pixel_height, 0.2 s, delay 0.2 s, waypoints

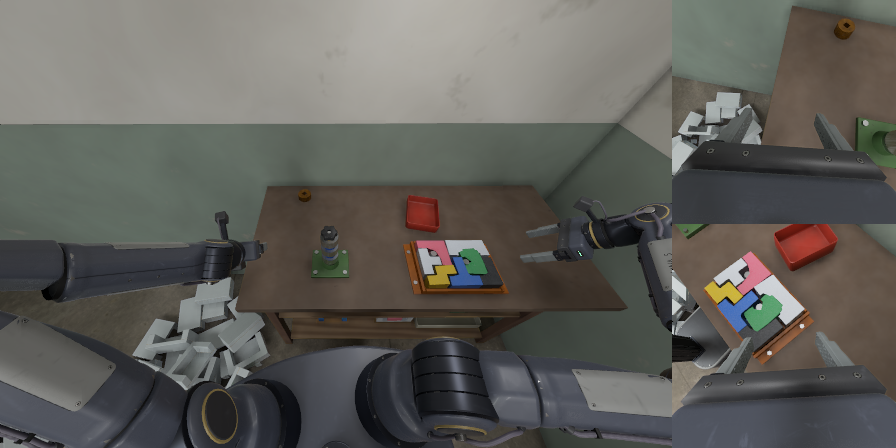R 536 549 372, -47 82 33, 58 0 82, 90. L -260 583 388, -7 77 64, 99 0 12, 90. Camera 700, 0 77 63, 100 0 0

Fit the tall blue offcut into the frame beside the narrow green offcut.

done
